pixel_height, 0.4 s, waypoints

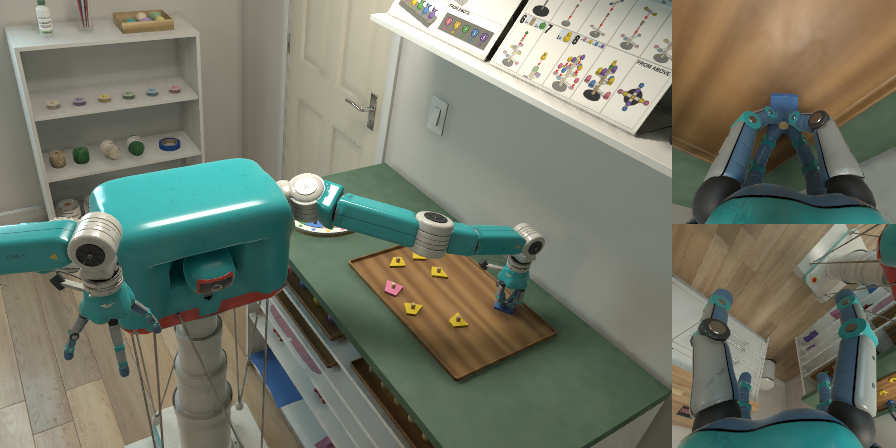R -314 772 715, 0 100 0, 87 0 49, 126, tips 0 -73 123, 72 0 123, 0 72 123, -72 0 123. L 570 1065 1220, 0 100 0, -48 0 88, 7, tips 0 9 123, 10 0 123, 0 -11 123, -11 0 123. Base. Camera 1094, 5 57 82, 100 -9 0

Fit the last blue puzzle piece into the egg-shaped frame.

R113339323500500500500i500500500m500500500r500500500 L505296044501499500493t500488493i483500489m500518490r517500490 B500500500
